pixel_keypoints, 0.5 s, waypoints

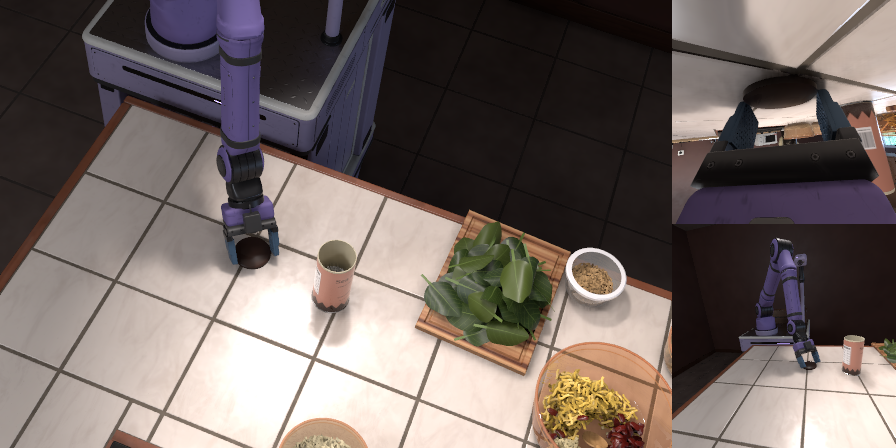R -163 55 1894, 10 93 36, 95 -20 23, 73. Camera 1622, 9 -56 -82

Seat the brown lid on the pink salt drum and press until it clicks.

R420420454408517455452500456
